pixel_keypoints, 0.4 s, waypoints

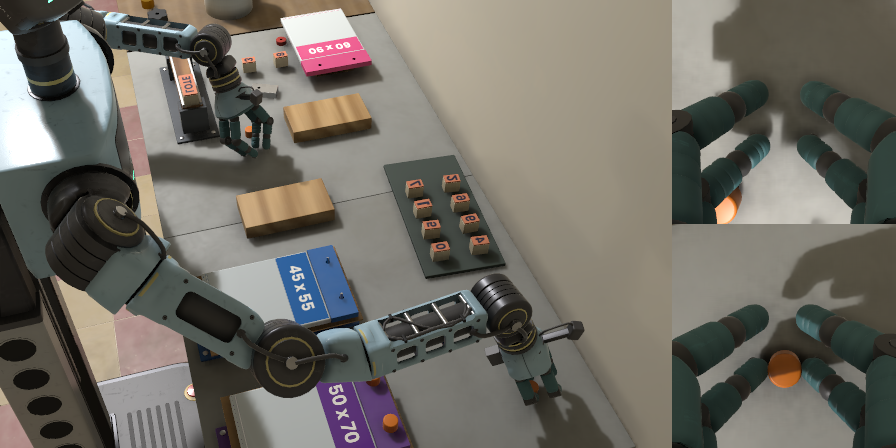R 320 246 1248, 43 61 67, 5 72 -69, 14, tips 19 -16 131, 19 15 130, -19 18 131, -19 -18 132. L -167 -157 1627, 32 83 45, -67 54 -51, 17, tips 18 17 131, 19 -17 131, -19 -16 131, -19 16 131. Base. Camera 1101, 0 -69 -73

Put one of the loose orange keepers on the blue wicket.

R682675500701718502706750499t500499500i500503501m500499500r500501500 L394292493409381492425365494t500500500i500499500m500499500r500501500 B500500500
